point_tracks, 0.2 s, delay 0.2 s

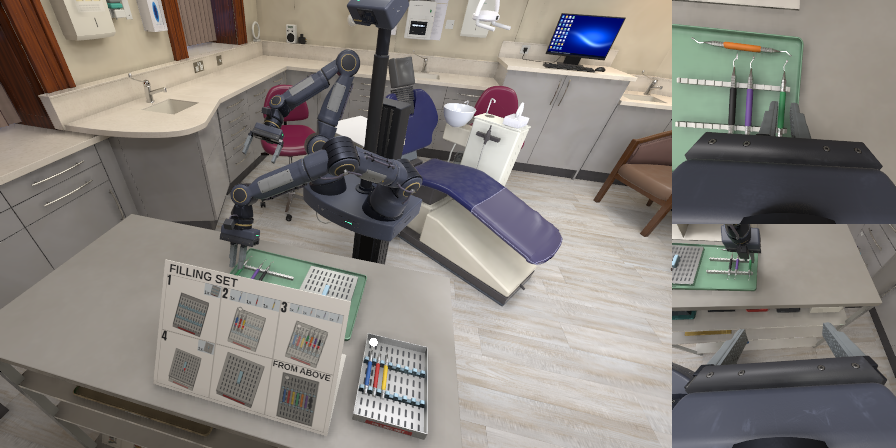R -298 -267 1209, -33 92 -20, -95 -31 9, 110. L -314 127 984, -17 97 17, -96 -21 19, 17. Base. Camera 758, 5 -80 -60
0: (269.7, 127.7, 1.233)
1: (273.8, 159.3, 1.203)
2: (243.0, 149.5, 1.215)
10: (240.2, 226.4, 0.963)
11: (230.4, 261.7, 0.988)
12: (240.9, 264.4, 0.981)
base: (0.000, 0.000, 0.000)

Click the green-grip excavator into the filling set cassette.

0: (269.7, 127.8, 1.233)
1: (273.8, 159.3, 1.203)
2: (242.9, 149.5, 1.215)
10: (240.6, 226.8, 0.963)
11: (230.8, 262.2, 0.987)
12: (241.4, 264.9, 0.980)
